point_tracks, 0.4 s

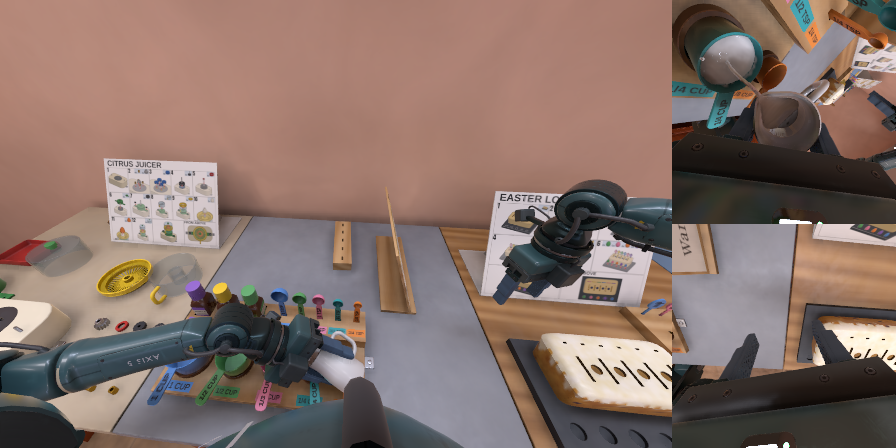R 363 139 447, 0 80 60, 98 -13 17, 71. L 3 267 424, 81 49 33, 55 -82 -15, 55. Base. Head 5 38. Camera 568, 0 -79 -61
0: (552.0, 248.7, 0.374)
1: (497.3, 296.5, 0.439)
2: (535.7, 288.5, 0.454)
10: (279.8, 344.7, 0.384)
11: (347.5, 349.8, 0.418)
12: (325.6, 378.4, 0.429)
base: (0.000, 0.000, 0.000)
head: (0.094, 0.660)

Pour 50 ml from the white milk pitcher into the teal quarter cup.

0: (552.1, 248.7, 0.374)
1: (497.3, 296.5, 0.439)
2: (535.8, 288.5, 0.454)
10: (281.0, 344.0, 0.377)
11: (346.0, 352.1, 0.418)
12: (325.1, 375.8, 0.428)
